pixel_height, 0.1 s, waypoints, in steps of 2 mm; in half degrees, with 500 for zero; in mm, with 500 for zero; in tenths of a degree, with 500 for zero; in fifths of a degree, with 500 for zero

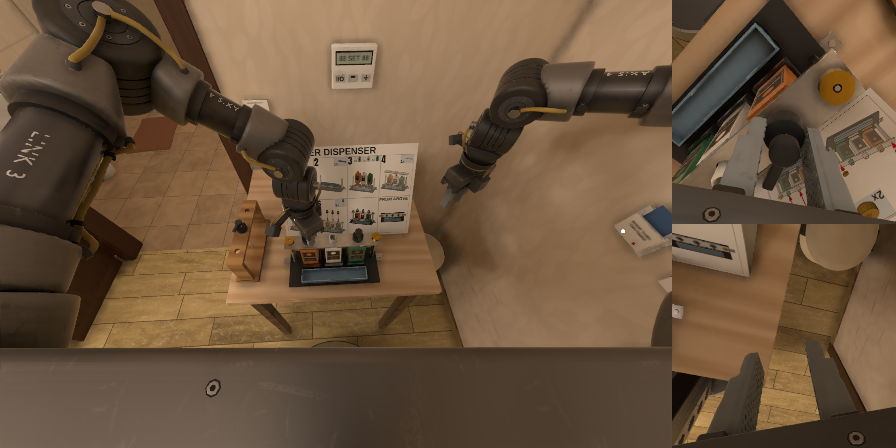R 313 484 403, 0 100 0, 88 0 48, 34. L -79 543 322, 0 100 0, -61 0 80, 29. Base. Head 0 56. Camera 1495, 0 83 56, 100 0 0

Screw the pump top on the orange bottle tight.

R450199505500499500500 L306236475501559500471 B500500500 E500499
